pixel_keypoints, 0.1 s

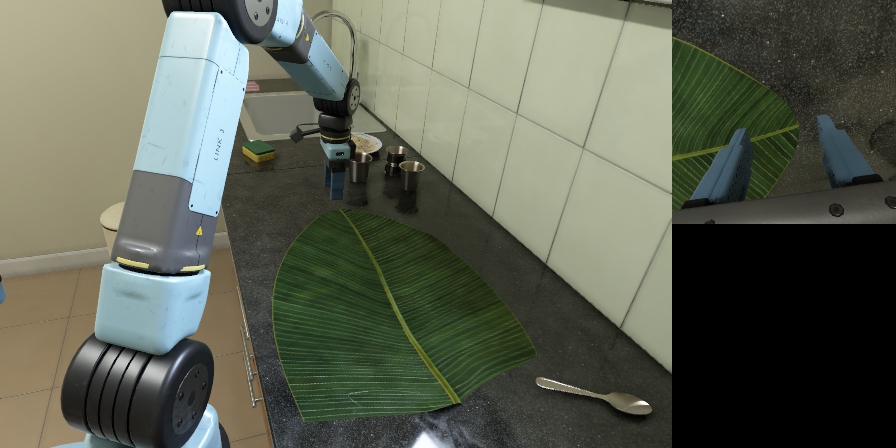R -7 -86 1142, -4 86 52, -23 -51 83, 60. Camera 1483, 4 -86 -52

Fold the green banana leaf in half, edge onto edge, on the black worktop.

R504387513506468513499445513
